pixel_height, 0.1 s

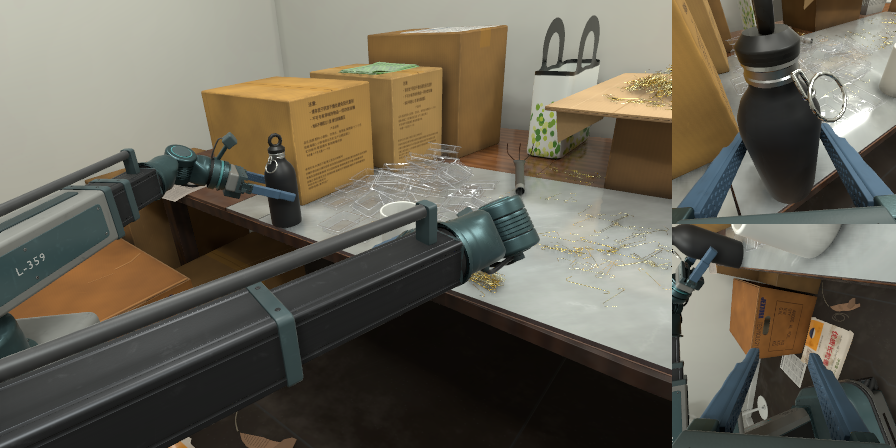R 31 389 618, -65 55 52, 48 83 -29, 56. L -149 359 960, 86 43 29, 32 1 -95, 80. Camera 441, -4 43 90, 100 9 0

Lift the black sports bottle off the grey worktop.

R375273052500500500500 L285189082
